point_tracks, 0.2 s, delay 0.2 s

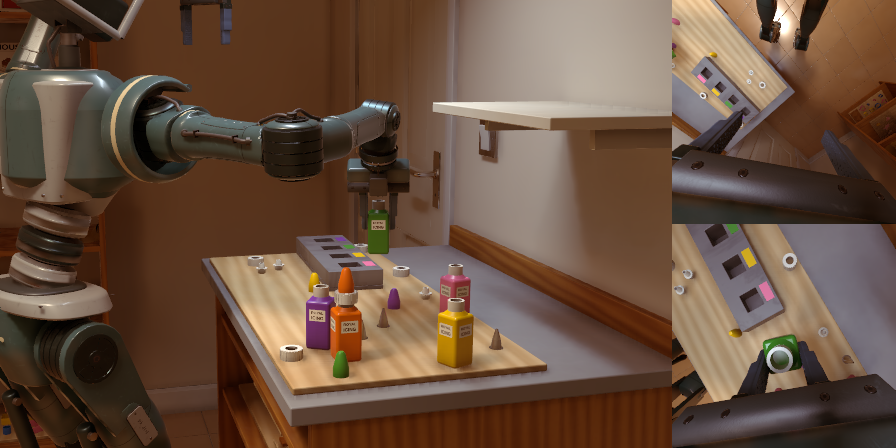R 79 -4 1681, 2 86 51, 100 0 -5, 39. L -279 -398 1949, 0 98 18, -77 -12 63, 110. Base. Camera 1320, 0 -98 -18
0: (377.5, 162.7, 1.620)
1: (361.6, 220.6, 1.682)
2: (393.5, 220.7, 1.679)
10: (203.8, -19.4, 1.927)
11: (185.2, 38.5, 1.990)
12: (226.0, 37.8, 1.908)
base: (0.000, 0.000, 0.000)

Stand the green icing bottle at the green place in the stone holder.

0: (355.8, 162.7, 1.712)
1: (340.4, 217.6, 1.772)
2: (368.8, 217.2, 1.774)
10: (203.8, -19.4, 1.927)
11: (185.1, 38.5, 1.990)
12: (225.9, 37.8, 1.908)
